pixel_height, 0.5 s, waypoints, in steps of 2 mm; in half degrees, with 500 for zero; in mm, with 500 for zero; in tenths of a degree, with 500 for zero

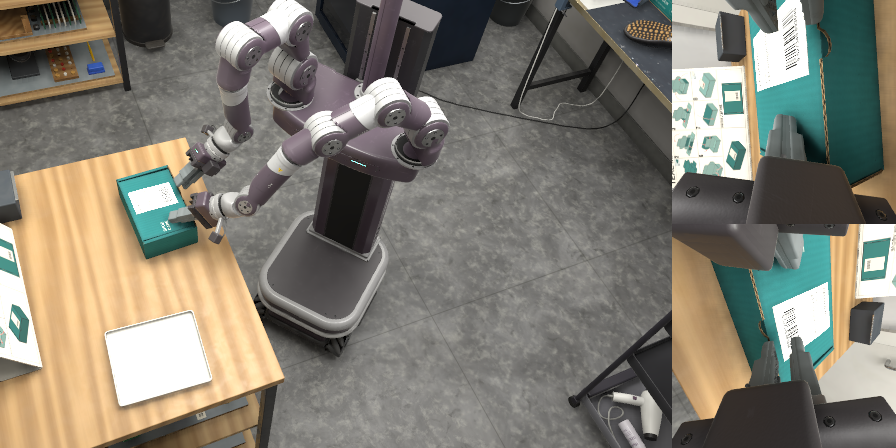R -224 1493 1170, -65 69 -33, -61 -72 -32, 16. L -233 1515 1067, -87 48 4, 48 88 -3, 0. Base. Camera 2400, 11 81 58, 99 -13 0

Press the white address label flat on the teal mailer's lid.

R169185450500500498484 L174217440500500498503 B500500500
